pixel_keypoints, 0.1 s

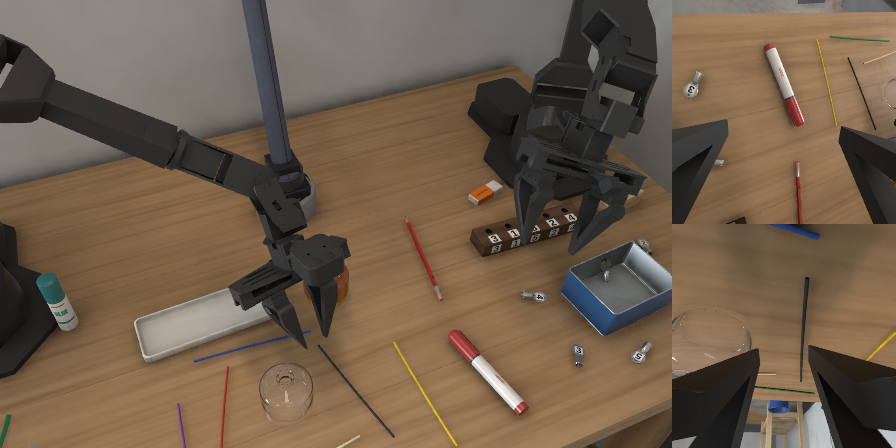R -28 138 774, 30 91 28, 81 -40 42, 29. L 252 17 730, -29 90 33, -93 -19 -31, 66. Camera 702, 0 -71 -70

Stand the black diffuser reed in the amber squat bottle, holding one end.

R446536502461678501493651502 L754377500680510500740529500
